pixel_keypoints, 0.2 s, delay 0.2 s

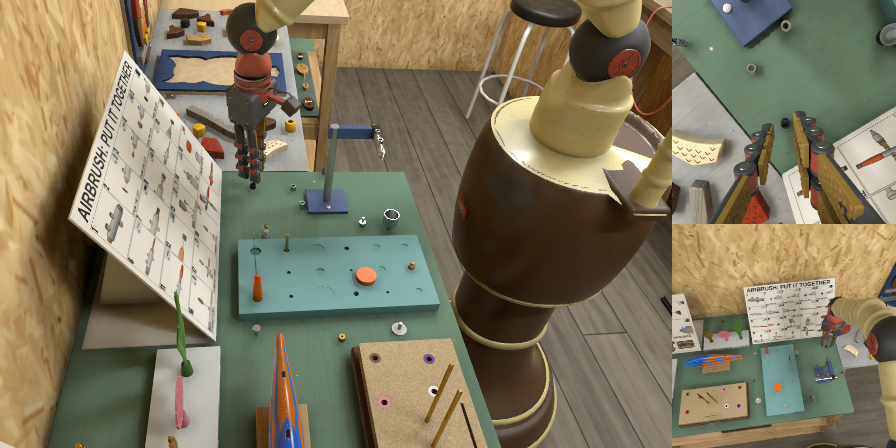R -161 -113 1063, -9 72 68, -42 59 -68, 22. Base. Camera 713, 10 -73 -68

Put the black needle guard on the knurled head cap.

R416344508422413507411430507 B500500500
